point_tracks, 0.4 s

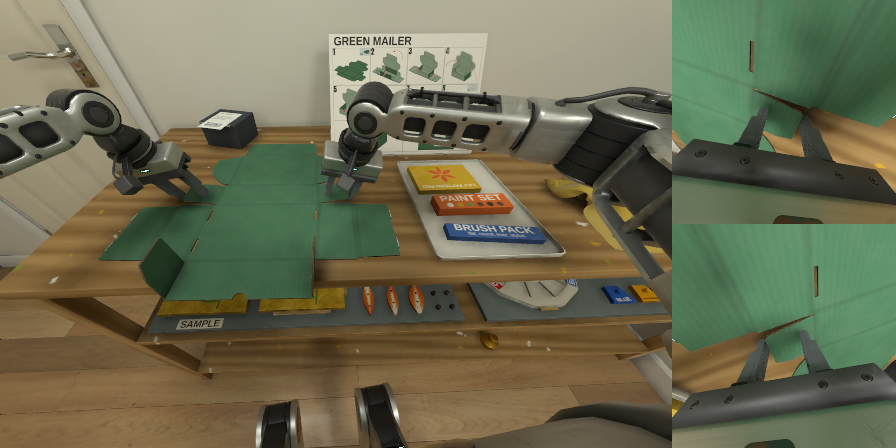R 10 -75 517, -20 46 86, -98 -13 -16, 44. L -329 -70 513, 20 45 87, -98 16 14, 45. Base. Head -8 46. Camera 1141, 0 -69 -72
0: (353.5, 152.8, 0.413)
1: (352.5, 192.8, 0.522)
2: (325.6, 188.6, 0.512)
10: (141.4, 154.9, 0.408)
11: (178.7, 194.9, 0.517)
12: (203.9, 189.8, 0.509)
base: (0.000, 0.000, 0.000)
head: (-0.148, 0.804)

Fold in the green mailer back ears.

0: (354.4, 139.1, 0.394)
1: (344.7, 183.4, 0.503)
2: (317.7, 175.1, 0.486)
10: (133.5, 140.2, 0.390)
11: (182.1, 184.9, 0.499)
12: (205.0, 175.8, 0.483)
